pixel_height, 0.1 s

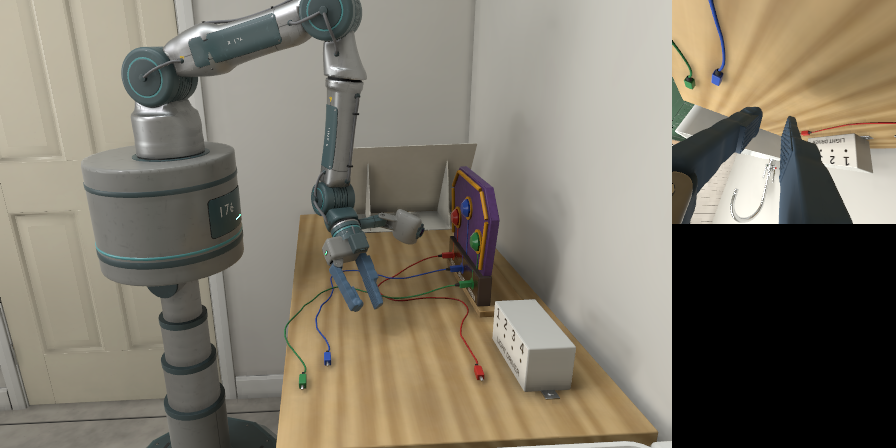R 60 485 926, 31 69 -66, 91 -1 42, 28. Base. Camera 562, -1 32 95, 100 3 0

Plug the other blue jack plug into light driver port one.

R358315065499518501500 B500500500
